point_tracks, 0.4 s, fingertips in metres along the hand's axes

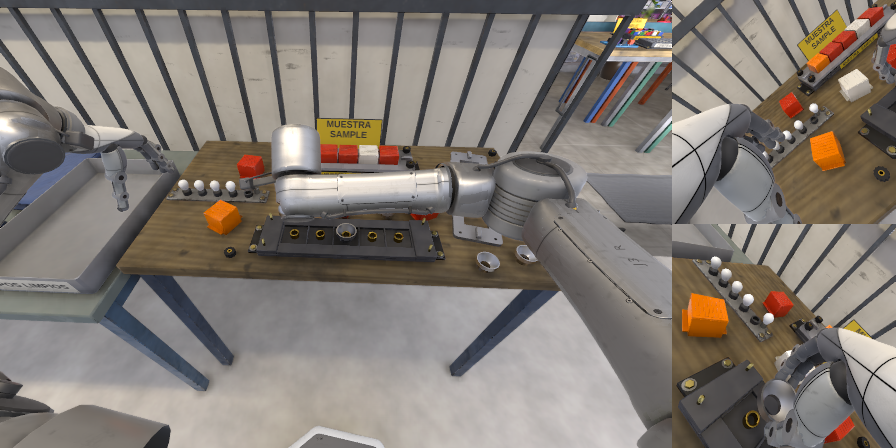R -110 -40 642, 0 69 72, -30 -69 66, 45, tips 13 18 134, 26 80 135, 7 79 135, -11 47 60. L -376 -78 544, 0 69 72, -18 71 -68, 104, tips 9 10 133, 25 -112 135, 7 -113 135, -11 -113 131. Base. Head 11 46. Camera 1409, 0 -69 -72
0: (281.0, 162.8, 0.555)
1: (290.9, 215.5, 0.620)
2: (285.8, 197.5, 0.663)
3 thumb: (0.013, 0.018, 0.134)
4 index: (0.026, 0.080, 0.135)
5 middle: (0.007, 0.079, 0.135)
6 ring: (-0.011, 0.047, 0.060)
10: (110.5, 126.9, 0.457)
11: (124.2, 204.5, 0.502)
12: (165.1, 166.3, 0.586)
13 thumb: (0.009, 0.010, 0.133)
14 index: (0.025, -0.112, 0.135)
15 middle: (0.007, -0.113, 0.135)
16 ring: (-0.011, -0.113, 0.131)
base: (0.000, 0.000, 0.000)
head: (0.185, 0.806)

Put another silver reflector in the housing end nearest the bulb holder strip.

0: (281.8, 162.6, 0.558)
1: (290.9, 212.9, 0.628)
2: (286.9, 199.3, 0.661)
3 thumb: (0.014, 0.030, 0.132)
4 index: (0.026, 0.075, 0.134)
5 middle: (0.007, 0.073, 0.133)
6 ring: (-0.011, 0.046, 0.061)
10: (113.1, 126.6, 0.461)
11: (126.1, 203.8, 0.504)
12: (166.6, 166.1, 0.589)
base: (0.001, 0.000, 0.000)
